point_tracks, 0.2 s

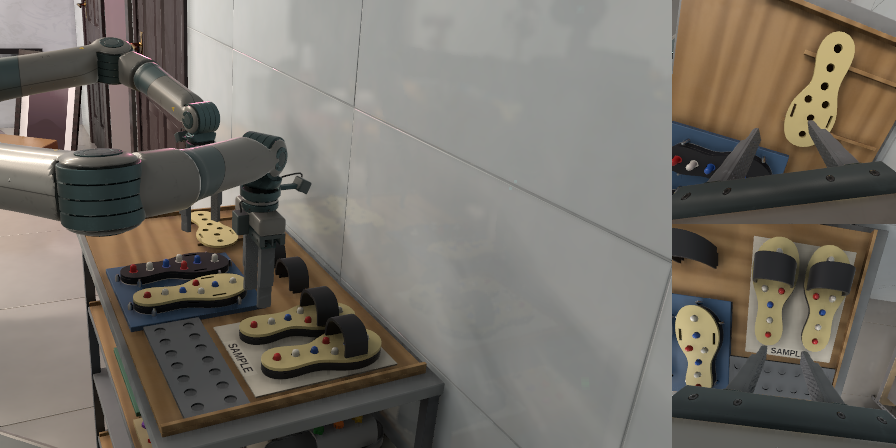R -143 123 1244, -7 92 38, 44 37 -82, 60. L -331 -7 1682, -7 92 38, 59 -26 76, 85. Base. Camera 726, 7 -92 -38
0: (258.0, 229.8, 1.198)
1: (248.5, 280.8, 1.276)
2: (263.9, 300.8, 1.211)
10: (200.1, 173.7, 1.637)
11: (215.7, 214.8, 1.723)
12: (183.8, 225.9, 1.642)
base: (0.000, 0.000, 0.000)

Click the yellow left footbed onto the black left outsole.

0: (258.1, 229.9, 1.199)
1: (248.5, 280.9, 1.277)
2: (263.9, 300.9, 1.211)
10: (203.6, 166.5, 1.692)
11: (221.3, 207.8, 1.771)
12: (185.3, 215.8, 1.703)
